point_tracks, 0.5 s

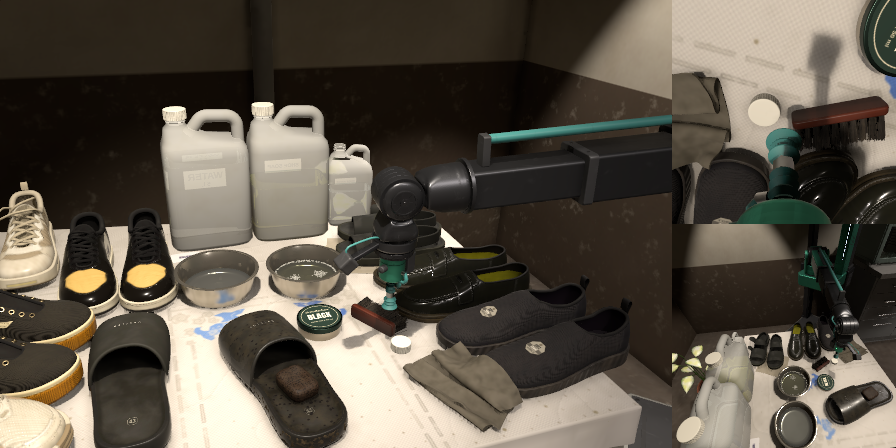R 85 131 905, -2 91 42, -75 -29 59, 40. Camera 573, 2 -91 -42
0: (393.2, 237.8, 0.855)
1: (403.7, 312.2, 0.888)
2: (373.5, 298.1, 0.923)

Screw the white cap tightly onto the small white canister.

0: (406.8, 249.9, 0.855)
1: (418.2, 322.8, 0.890)
2: (385.2, 310.1, 0.921)
